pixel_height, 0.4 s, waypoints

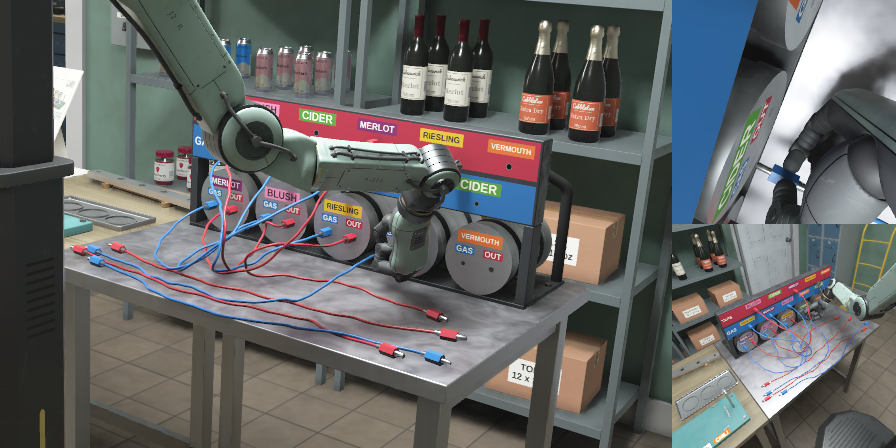R 111 500 1731, -56 34 76, 34 93 -17, 0, tips 23 47 128, 24 76 130, 8 54 76, -13 51 67. Base. Camera 558, 2 25 97, 100 -7 0

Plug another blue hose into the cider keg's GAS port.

R379248059500502500500t502510495i502490495m500500500r500500500 B500500500
